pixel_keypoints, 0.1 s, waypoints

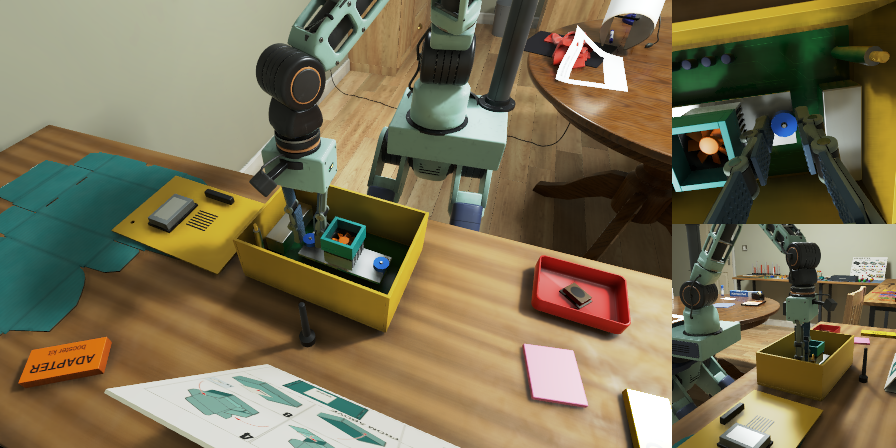R -47 16 671, 3 71 70, -94 -21 25, 26. Base. Camera 545, -4 -71 -71

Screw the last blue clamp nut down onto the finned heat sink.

R466431500486516499460507501 B500500500
